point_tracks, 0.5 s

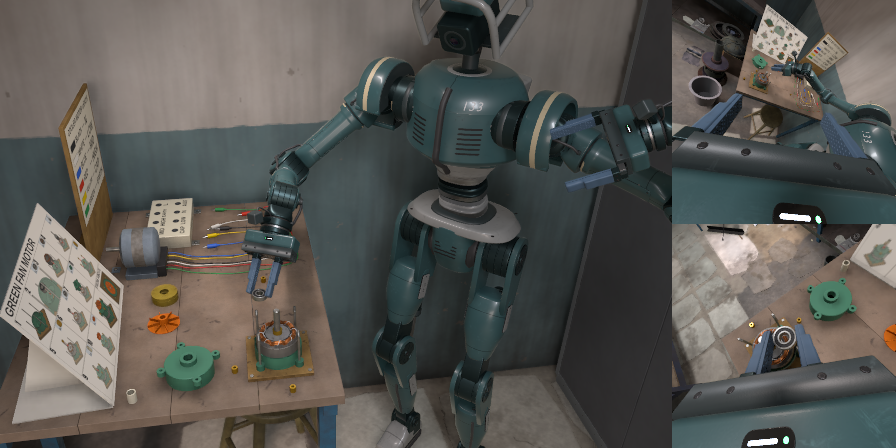R -159 138 1358, -22 94 -25, -96 -15 25, 31. L 394 -113 1112, -89 28 36, -2 -81 58, 110. Base. Camera 973, 0 -86 -51
0: (272.7, 234.5, 1.388)
1: (270.4, 290.9, 1.352)
2: (247.8, 286.6, 1.365)
10: (638.3, 134.2, 1.068)
11: (556.2, 129.7, 1.150)
12: (573.1, 186.7, 1.074)
base: (0.000, 0.000, 0.000)

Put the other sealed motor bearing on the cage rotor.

0: (287.3, 242.1, 1.374)
1: (285.4, 298.9, 1.339)
2: (266.2, 295.8, 1.347)
10: (638.3, 134.1, 1.068)
11: (556.1, 129.5, 1.150)
12: (573.0, 186.6, 1.074)
base: (0.000, 0.000, 0.001)
